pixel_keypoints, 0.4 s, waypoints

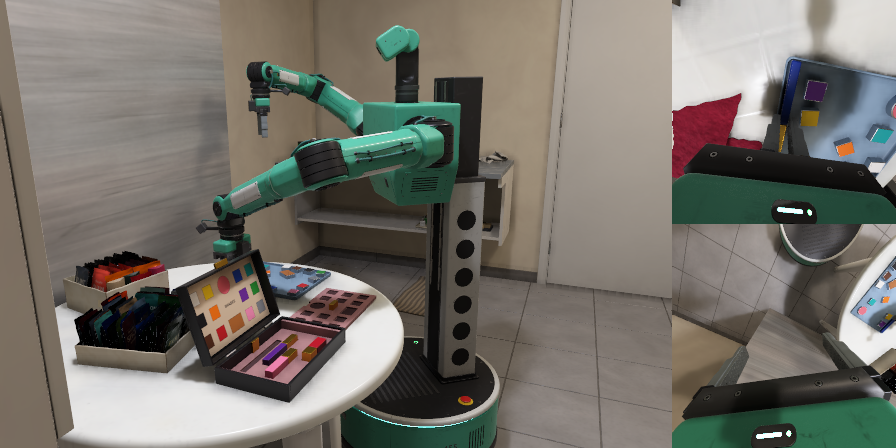R -262 -326 1872, 2 97 25, 24 24 -94, 110. L -283 155 1460, 1 97 25, 44 -23 87, 12. Base. Camera 1258, -1 -97 -25

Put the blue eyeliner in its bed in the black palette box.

R425311500425361500428365500 L396519500401578498396583503 B500500500
